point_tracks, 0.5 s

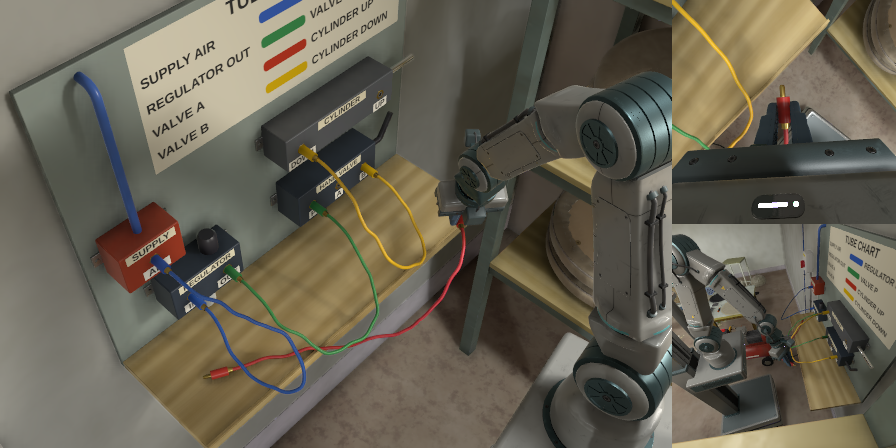R 223 -12 1376, -4 36 93, 99 -9 7, 14. Base. Camera 1179, -1 -66 -75
0: (472.8, 189.8, 1.264)
1: (449.9, 217.3, 1.375)
2: (468.3, 215.7, 1.377)
base: (0.000, 0.000, 0.000)

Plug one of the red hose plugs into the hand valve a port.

0: (426.7, 180.2, 1.260)
1: (403.5, 212.0, 1.366)
2: (413.0, 207.9, 1.372)
